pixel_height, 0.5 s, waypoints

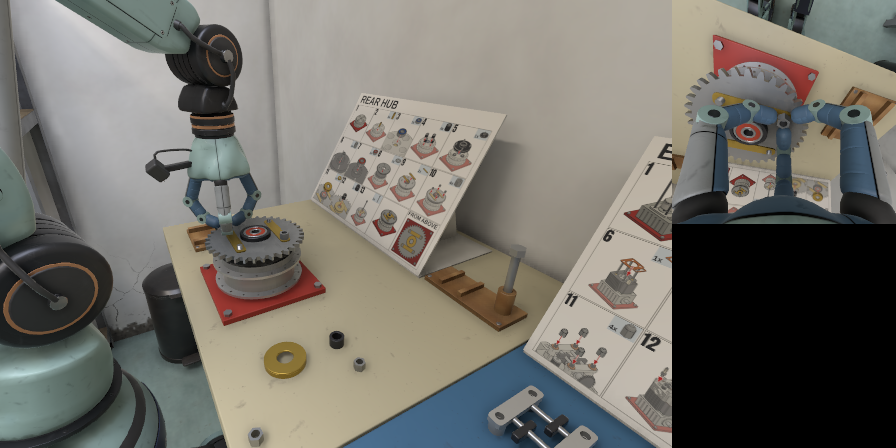R -174 251 518, 0 100 0, -31 0 95, 18, tips 0 -17 132, 15 9 133, -15 8 132. Base. Camera 345, 0 42 91, 100 -1 0

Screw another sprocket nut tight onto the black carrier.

R226228093500370500501t500500500i500500500m500500500
